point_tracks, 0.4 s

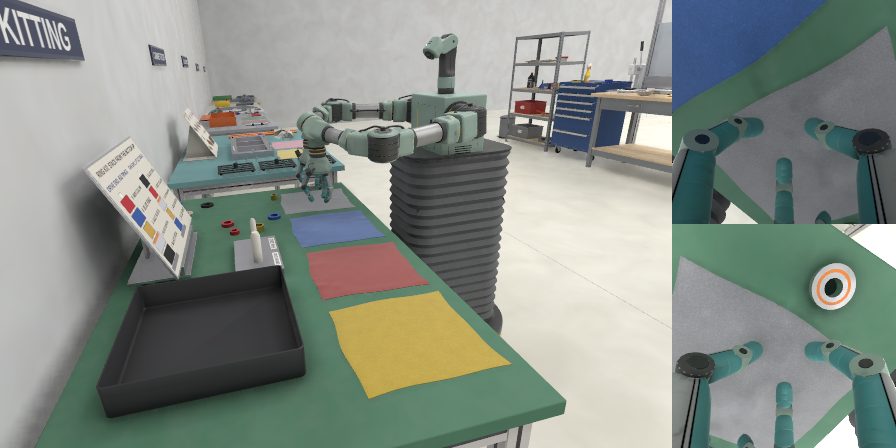R -89 -156 1619, 5 93 36, 98 -12 16, 47, tips 0 -32 147, 27 16 146, -27 16 146. L -56 -97 1465, 5 93 36, -98 12 -16, 47, tips 0 31 146, 27 -16 146, -27 -16 146. Base. Camera 481, -5 -93 -37
0: (310.4, 154.0, 1.576)
1: (304.2, 184.6, 1.614)
2: (320.9, 183.0, 1.625)
3: (0.000, -0.032, 0.147)
4: (0.027, 0.016, 0.146)
5: (-0.027, 0.016, 0.146)
10: (317.3, 163.4, 1.422)
11: (310.3, 197.1, 1.460)
12: (328.5, 195.2, 1.471)
13: (0.000, 0.031, 0.146)
14: (0.027, -0.016, 0.146)
15: (-0.027, -0.016, 0.146)
base: (0.000, 0.000, 0.000)

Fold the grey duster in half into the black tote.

0: (310.3, 158.2, 1.580)
1: (304.1, 188.7, 1.619)
2: (320.8, 187.0, 1.630)
3: (0.000, -0.032, 0.146)
4: (0.027, 0.016, 0.147)
5: (-0.027, 0.016, 0.147)
10: (317.1, 168.0, 1.429)
11: (310.1, 201.5, 1.467)
12: (328.4, 199.4, 1.478)
13: (0.000, 0.032, 0.146)
14: (0.028, -0.016, 0.146)
15: (-0.028, -0.016, 0.146)
